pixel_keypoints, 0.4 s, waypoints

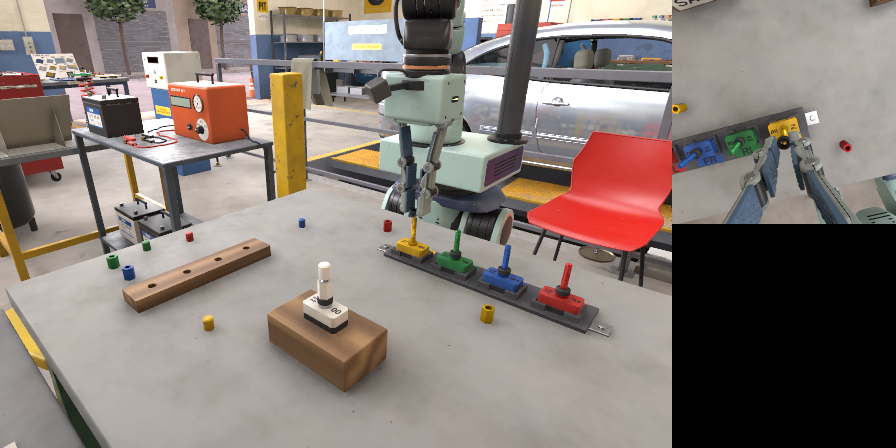R 122 -37 641, 1 92 39, -73 -26 63, 16. Base. Camera 1201, -1 -92 -39

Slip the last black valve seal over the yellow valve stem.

R583361509584480516572475501
